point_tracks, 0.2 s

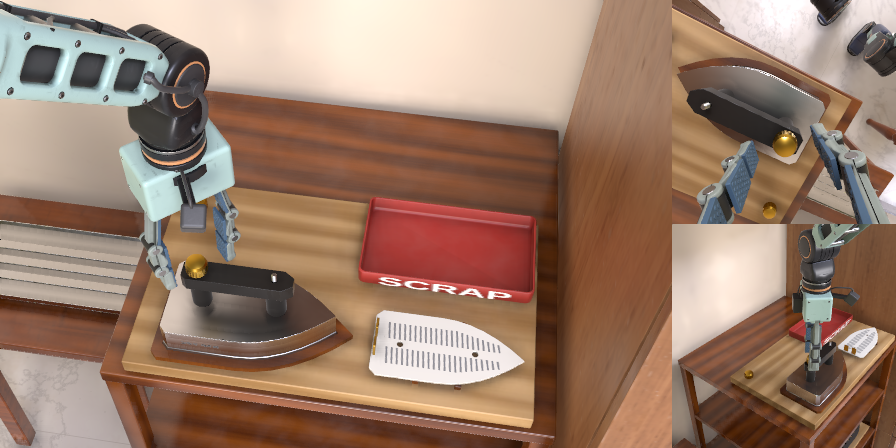R -158 37 1038, -1 62 79, -84 42 -34, 62. Base. Camera 1751, 1 -62 -79
0: (181.4, 186.5, 0.943)
1: (226.6, 240.0, 1.051)
2: (161.8, 271.4, 1.024)
base: (0.000, 0.000, 0.000)

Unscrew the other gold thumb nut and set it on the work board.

0: (181.5, 187.1, 0.944)
1: (231.1, 254.3, 1.040)
2: (158.3, 257.7, 1.037)
